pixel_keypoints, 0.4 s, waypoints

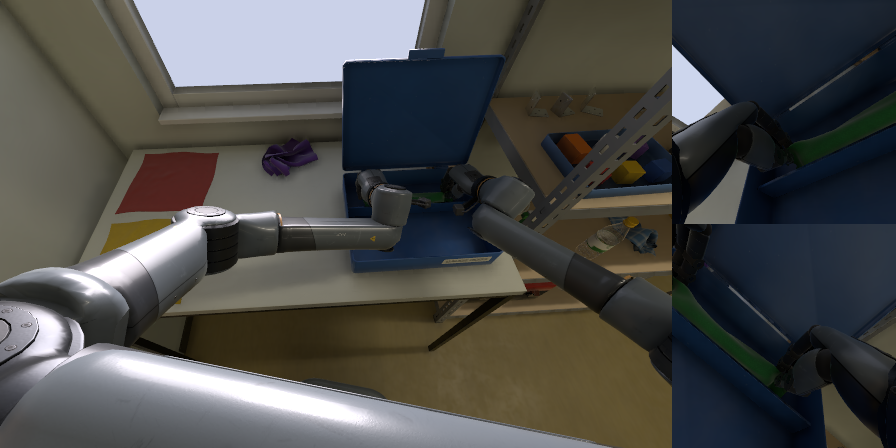R 310 -89 798, -2 31 95, -19 -93 30, 0, tips 16 39 124, 24 53 125, 6 50 125, -13 48 121. L 97 -79 796, -6 32 95, 20 93 -30, 0, tips 16 -38 125, 24 -54 125, 6 -52 127, -13 -48 121. Base. Head 10 56. Camera 1478, 0 -56 -83

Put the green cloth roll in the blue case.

R628418506610455505607445505t504527488i499485493m500492496r500500500 L542425507535461505533452506t504470487i499516492m500512493r499499500 B500500500 E498501
